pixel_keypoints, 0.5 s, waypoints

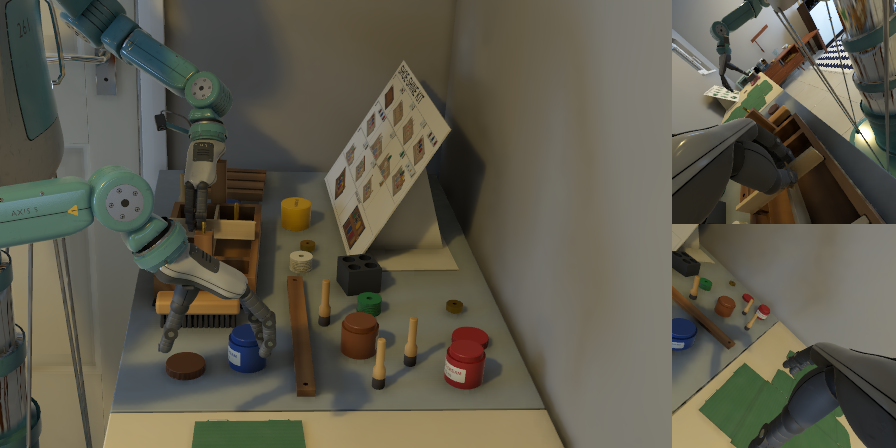R -145 143 1202, -5 91 41, 100 1 9, 96, tips 15 -12 123, 24 105 124, 6 106 125. L -238 -4 1718, -6 93 36, -9 -37 93, 1, tips 15 -39 124, 24 -55 126, 6 -56 125. Base. Camera 800, 5 -91 -41

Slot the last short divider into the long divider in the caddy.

Ri500500500m500500500 L362399501361497499361501502t503487495i498507498m500505497
